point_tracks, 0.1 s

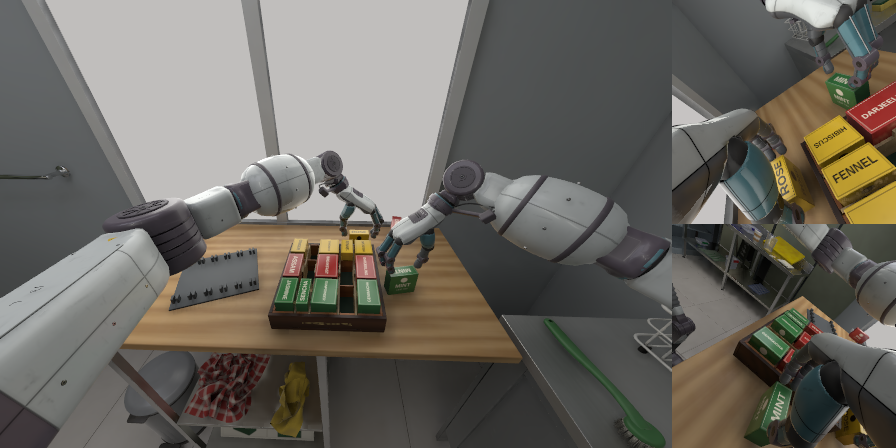R 185 109 604, -1 84 54, -99 8 -13, 57, tips 21 19 153, 30 96 155, 6 96 155. L 81 28 780, -1 84 54, -100 -2 2, 79, tips 22 -9 153, 30 -108 155, 6 -108 155. Base. Head 2 32. Camera 1423, 0 -85 -53
0: (411.8, 226.1, 0.540)
1: (416.8, 261.9, 0.609)
2: (389.8, 264.8, 0.599)
3: (0.021, 0.019, 0.153)
4: (0.030, 0.096, 0.155)
5: (0.006, 0.096, 0.155)
10: (360.5, 200.0, 0.716)
11: (343.9, 230.7, 0.781)
12: (372.4, 231.3, 0.780)
13: (0.022, -0.009, 0.153)
14: (0.030, -0.108, 0.155)
15: (0.006, -0.108, 0.155)
base: (0.000, 0.000, 0.000)
head: (0.034, 0.560)

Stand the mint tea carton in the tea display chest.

0: (411.9, 226.0, 0.540)
1: (416.9, 261.8, 0.609)
2: (389.8, 264.7, 0.599)
4: (0.030, 0.097, 0.155)
5: (0.006, 0.095, 0.155)
10: (360.5, 200.9, 0.717)
11: (344.8, 231.4, 0.783)
12: (371.4, 232.0, 0.781)
13: (0.022, -0.014, 0.153)
14: (0.030, -0.105, 0.155)
15: (0.006, -0.105, 0.155)
